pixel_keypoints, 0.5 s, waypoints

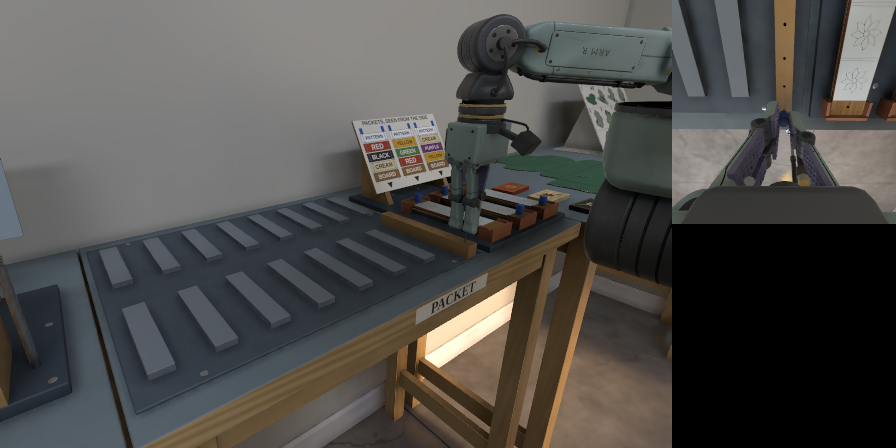R 208 -10 592, 1 93 36, 80 -23 56, 11. Base. Camera 260, -1 -93 -36

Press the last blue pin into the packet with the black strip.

R666344566651455567658452555 B500500500
